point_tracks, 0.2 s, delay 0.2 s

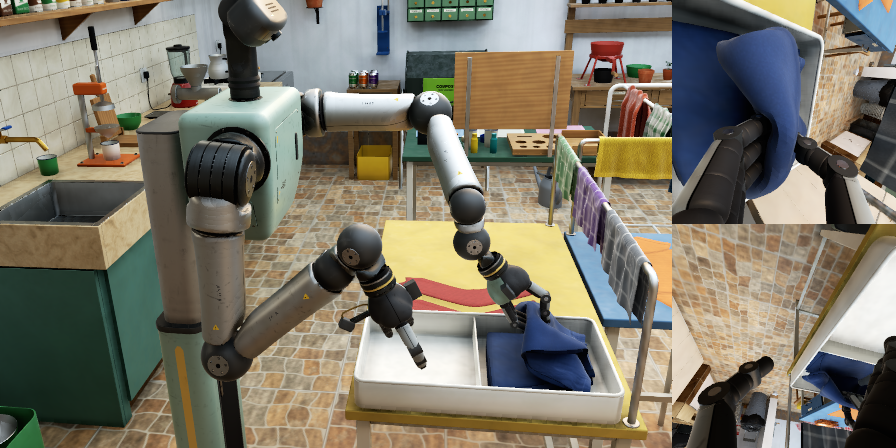R 144 235 1154, 45 85 28, -16 -24 96, 106, tips 0 -21 144, 23 103 128, 0 103 129, -23 104 128. L 439 207 1393, 66 73 18, 73 -58 -36, 5, tips 0 12 145, 23 -9 146, 0 -11 148, -23 -9 146. Base. Camera 869, -4 -93 -37
0: (387.0, 299.8, 1.120)
1: (425.9, 370.5, 1.093)
2: (406.2, 339.9, 1.214)
3: (0.000, -0.021, 0.144)
4: (0.023, 0.103, 0.128)
5: (0.000, 0.103, 0.129)
6: (-0.023, 0.104, 0.128)
10: (503.9, 279.5, 1.371)
11: (543.0, 315.9, 1.388)
12: (533.3, 321.9, 1.398)
13: (0.000, 0.012, 0.145)
14: (0.023, -0.009, 0.146)
15: (0.000, -0.011, 0.148)
16: (-0.023, -0.009, 0.146)
base: (0.000, 0.000, 0.000)

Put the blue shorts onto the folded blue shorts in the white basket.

0: (386.9, 299.8, 1.119)
1: (425.8, 370.5, 1.093)
2: (406.1, 339.9, 1.214)
3: (0.000, -0.022, 0.144)
4: (0.023, 0.102, 0.129)
5: (0.000, 0.105, 0.127)
6: (-0.023, 0.103, 0.129)
10: (493.5, 284.5, 1.379)
11: (533.3, 319.8, 1.396)
12: (525.8, 324.9, 1.403)
13: (0.000, 0.005, 0.142)
14: (0.023, -0.006, 0.145)
15: (0.000, -0.004, 0.145)
16: (-0.023, -0.007, 0.145)
